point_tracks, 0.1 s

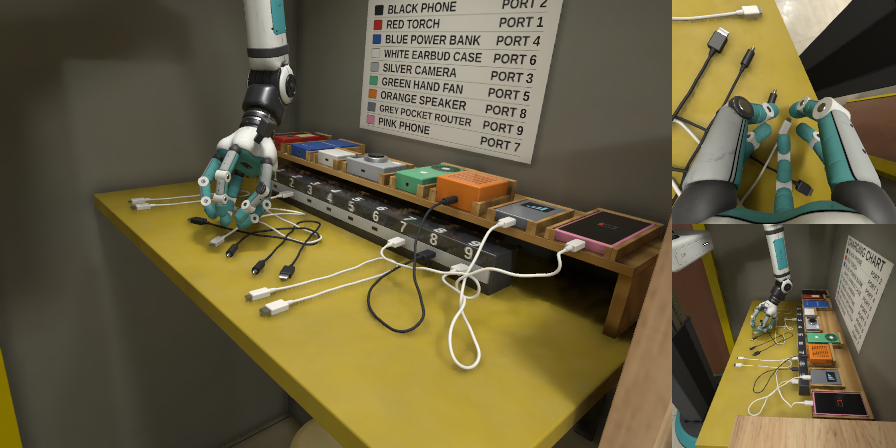R -171 -16 746, -22 92 -32, -85 -2 53, 33, tips 0 -24 147, 23 -8 146, 14 20 147, -15 20 146, -24 -8 147. Base. Camera 300, 5 -94 -34
0: (249.8, 148.1, 0.784)
1: (240.8, 213.2, 0.732)
2: (216.8, 212.9, 0.760)
3: (0.000, -0.024, 0.147)
4: (0.023, -0.008, 0.146)
5: (0.014, 0.020, 0.147)
6: (-0.015, 0.020, 0.146)
7: (-0.024, -0.008, 0.147)
base: (0.000, 0.000, 0.000)

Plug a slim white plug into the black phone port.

0: (241.3, 148.6, 0.798)
1: (235.2, 212.6, 0.746)
2: (210.3, 212.7, 0.771)
4: (0.024, -0.007, 0.147)
7: (-0.024, -0.007, 0.147)
